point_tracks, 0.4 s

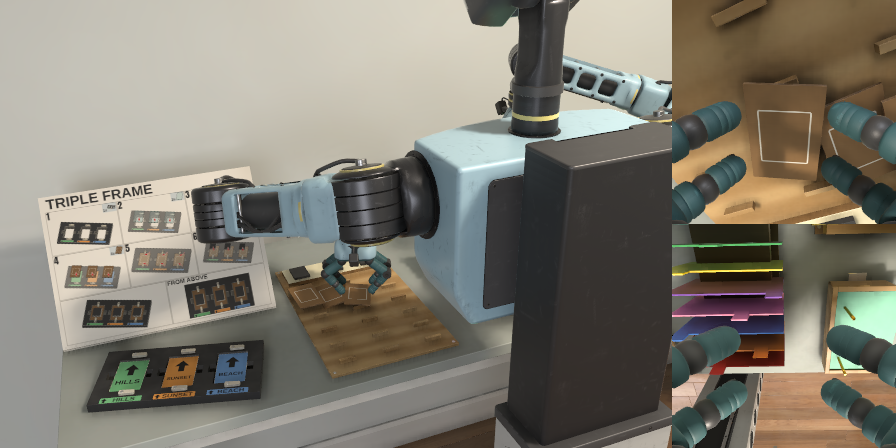R 370 -108 1328, 5 90 43, 95 -18 27, 45, tips 19 -30 115, 19 30 115, -19 30 115, -19 -30 115. L 44 135 1343, 5 90 43, -100 2 8, 45, tips 19 31 115, 19 -30 114, -19 -31 115, -19 31 115. Base. Camera 726, -5 -90 -42
0: (522.1, 112.1, 1.277)
1: (503.7, 172.3, 1.319)
2: (531.4, 167.4, 1.336)
3: (0.019, -0.030, 0.115)
4: (0.019, 0.030, 0.115)
5: (-0.019, 0.030, 0.115)
6: (-0.019, -0.030, 0.115)
10: (354.0, 236.6, 1.292)
11: (340.6, 289.1, 1.346)
12: (372.1, 288.7, 1.341)
13: (0.019, 0.031, 0.115)
14: (0.019, -0.030, 0.114)
15: (-0.019, -0.031, 0.115)
16: (-0.019, 0.031, 0.115)
base: (0.000, 0.000, 0.000)

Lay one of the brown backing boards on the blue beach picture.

0: (522.0, 112.2, 1.277)
1: (503.7, 172.4, 1.319)
2: (531.4, 167.5, 1.337)
5: (-0.019, 0.031, 0.115)
6: (-0.019, -0.030, 0.114)
10: (358.1, 241.1, 1.299)
11: (340.9, 292.9, 1.350)
12: (372.3, 294.2, 1.347)
14: (0.019, -0.031, 0.114)
15: (-0.019, -0.031, 0.114)
16: (-0.019, 0.030, 0.114)
